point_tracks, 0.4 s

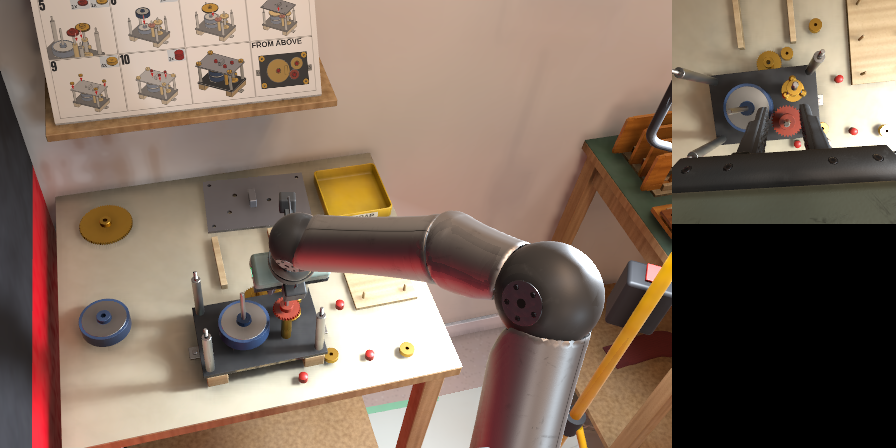R -82 96 1157, -15 32 93, 97 -14 20, 34. Base. Camera 1100, 6 -66 -74
0: (290.3, 262.7, 1.045)
1: (266.7, 286.0, 1.152)
2: (300.0, 280.6, 1.163)
base: (0.000, 0.000, 0.000)

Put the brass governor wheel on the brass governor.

0: (264.4, 212.0, 1.103)
1: (247.1, 252.4, 1.200)
2: (279.6, 249.5, 1.209)
